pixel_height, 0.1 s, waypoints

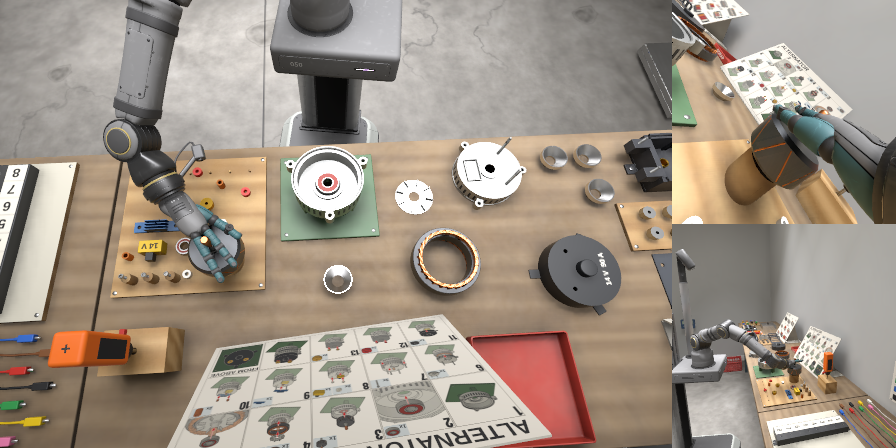R -208 606 178, 24 90 -37, 50 -44 -75, 41, tips 58 73 74, 32 122 78, 3 131 84. Base. Camera 674, 1 94 35, 100 -1 0

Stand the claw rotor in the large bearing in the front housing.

R217250064504501503499t502499500i477499500m520502490 B500500500
